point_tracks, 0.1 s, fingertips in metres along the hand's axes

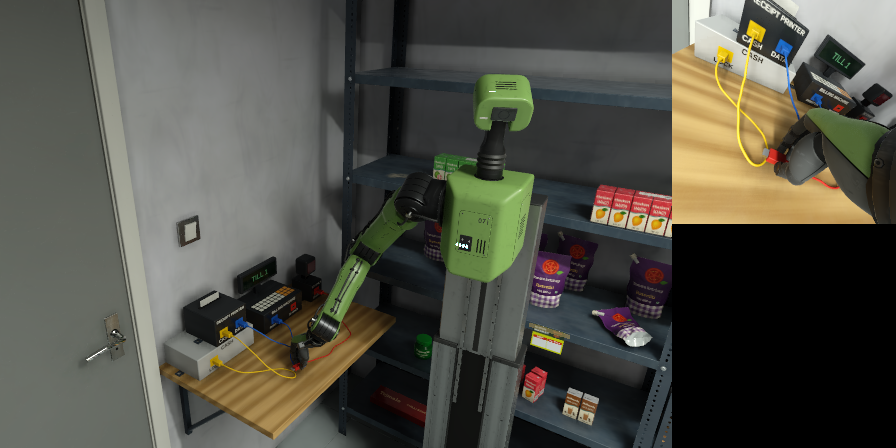R -114 450 1604, -6 93 37, -56 -34 75, 11, tips 16 37 123, 21 64 126, 4 61 125, -13 59 122. Base. Camera 1057, 1 -93 -38
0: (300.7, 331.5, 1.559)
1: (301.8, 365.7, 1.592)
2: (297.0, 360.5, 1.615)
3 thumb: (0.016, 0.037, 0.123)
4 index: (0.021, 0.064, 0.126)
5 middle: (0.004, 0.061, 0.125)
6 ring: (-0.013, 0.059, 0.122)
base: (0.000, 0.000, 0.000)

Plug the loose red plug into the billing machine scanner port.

0: (302.1, 323.9, 1.546)
1: (301.0, 357.2, 1.585)
2: (297.8, 353.7, 1.600)
3 thumb: (0.017, 0.054, 0.116)
4 index: (0.020, 0.050, 0.121)
5 middle: (0.004, 0.057, 0.123)
6 ring: (-0.013, 0.058, 0.121)
